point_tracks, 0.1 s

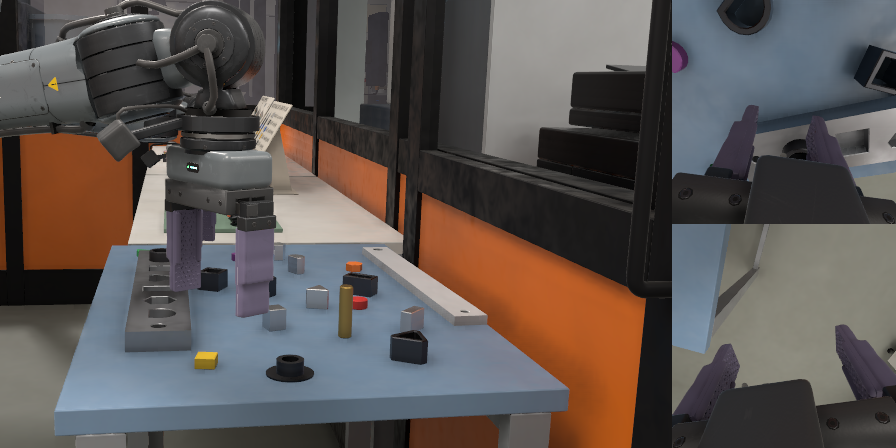R -105 56 724, -3 98 17, 67 15 -73, 94. L -233 22 1417, -4 98 17, -22 16 -96, 48. Base. Camera 333, 3 -99 -17
0: (217.2, 150.6, 0.703)
1: (181.6, 274.5, 0.765)
2: (254.8, 301.1, 0.682)
10: (200.0, 166.2, 1.396)
11: (191.7, 239.1, 1.384)
12: (206.7, 232.3, 1.449)
base: (0.000, 0.000, 0.000)

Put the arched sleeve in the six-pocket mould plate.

0: (217.2, 150.6, 0.704)
1: (181.7, 274.5, 0.766)
2: (254.8, 301.2, 0.682)
10: (227.7, 166.9, 1.409)
11: (213.9, 238.8, 1.399)
12: (239.0, 232.8, 1.460)
